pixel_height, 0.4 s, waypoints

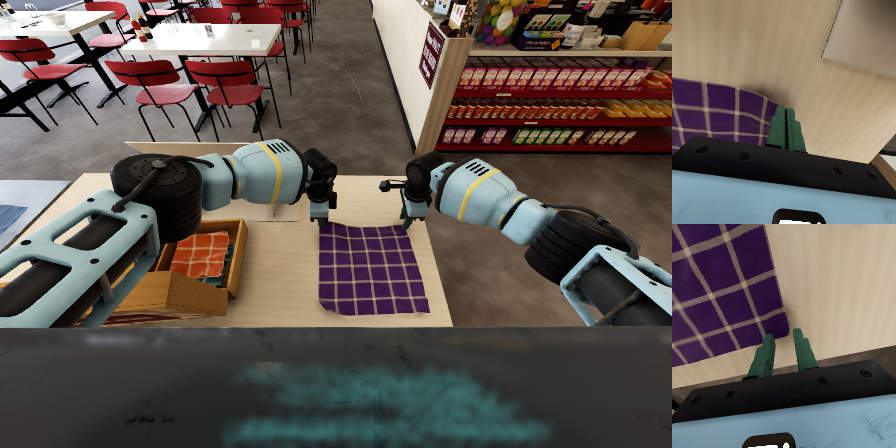R 211 582 476, -1 100 6, -2 -6 100, 27. L -43 566 462, 0 100 8, 1 -8 100, 2. Base. Head 0 52. Camera 625, 0 78 62, 100 0 0

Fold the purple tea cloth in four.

R402224018500500500500 L321220059 B500500500 E499500
